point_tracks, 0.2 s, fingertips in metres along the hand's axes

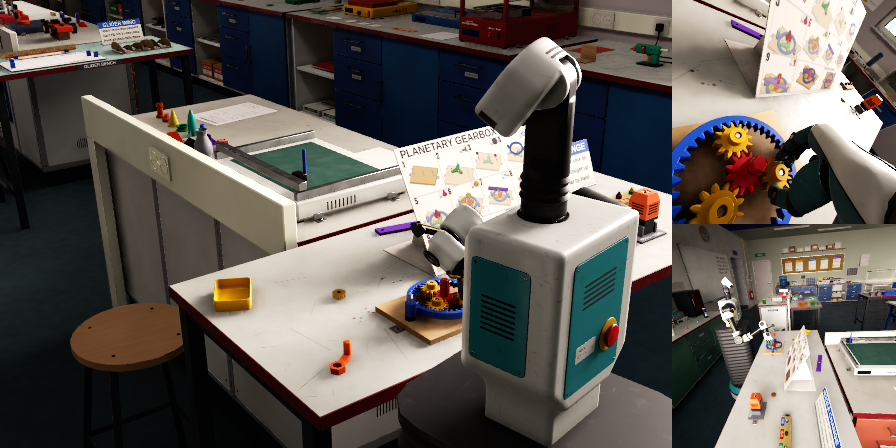R 287 145 1804, 3 92 38, 36 -36 86, 31, tips 15 24 124, 24 70 125, 6 69 125, -10 41 66, -22 39 59. Base. Camera 885, -3 -92 -38
0: (465.9, 238.5, 1.758)
1: (461.7, 293.0, 1.782)
2: (466.8, 283.2, 1.826)
3 thumb: (0.015, 0.024, 0.124)
4 index: (0.024, 0.070, 0.125)
5 middle: (0.006, 0.069, 0.125)
6 ring: (-0.010, 0.041, 0.066)
7 little: (-0.022, 0.039, 0.059)
base: (0.000, 0.000, 0.000)

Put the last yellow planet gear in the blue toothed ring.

0: (466.2, 233.9, 1.755)
1: (462.0, 288.8, 1.778)
2: (467.1, 278.8, 1.822)
4 index: (0.024, 0.070, 0.126)
5 middle: (0.006, 0.070, 0.126)
7 little: (-0.021, 0.039, 0.059)
